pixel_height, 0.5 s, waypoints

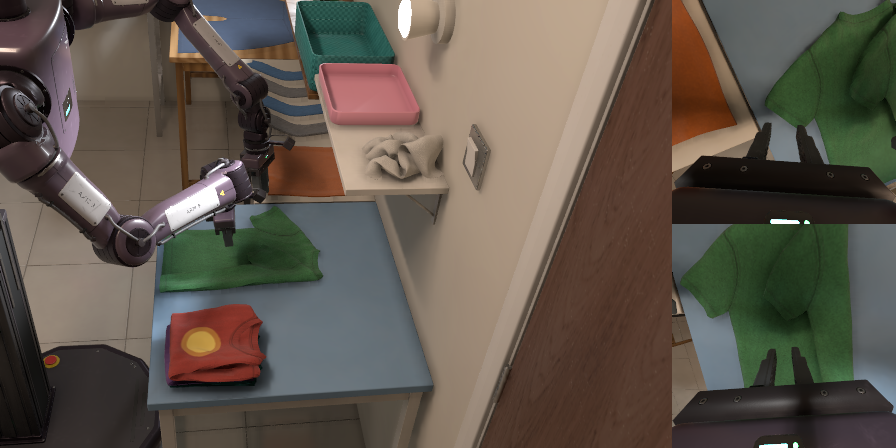R -158 1131 1309, 8 98 16, 14 14 -98, 21. L -94 1131 1502, 12 98 -16, -30 -11 -95, 35. Base. Camera 1203, 6 63 77, 100 -9 0

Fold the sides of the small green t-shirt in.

R228235071499500500500 L261190071499500500500 B500562501
